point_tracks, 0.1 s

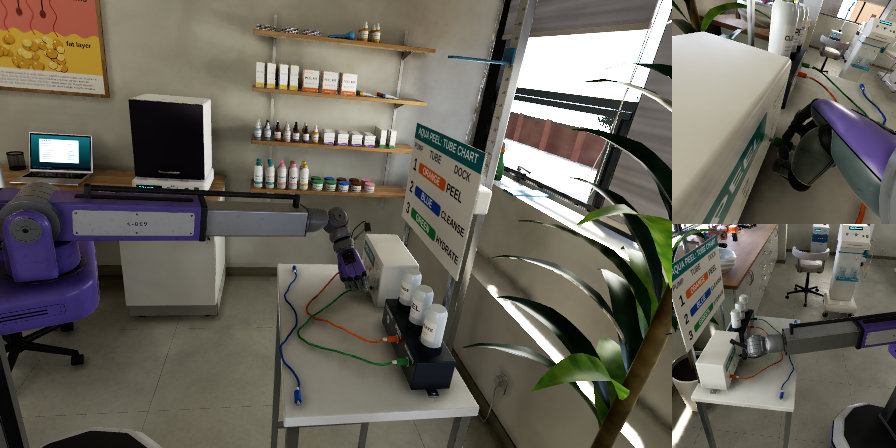R 91 198 1194, 34 86 39, 11 38 -92, 0, tips 16 36 106, 20 56 103, 7 33 70, -8 29 64, -17 31 57. Base. Camera 1523, 9 -93 -37
0: (352.6, 256.6, 1.148)
1: (365.3, 288.5, 1.204)
2: (366.5, 292.1, 1.185)
3: (0.016, 0.036, 0.106)
4: (0.020, 0.056, 0.103)
5: (0.007, 0.033, 0.070)
6: (-0.008, 0.029, 0.064)
7: (-0.017, 0.031, 0.057)
base: (0.000, 0.000, 0.000)

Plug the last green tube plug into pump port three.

0: (354.5, 256.7, 1.150)
1: (367.1, 288.5, 1.206)
2: (368.3, 292.1, 1.187)
3: (0.020, 0.057, 0.090)
4: (0.024, 0.037, 0.088)
5: (0.007, 0.033, 0.069)
6: (-0.009, 0.029, 0.063)
7: (-0.016, 0.030, 0.058)
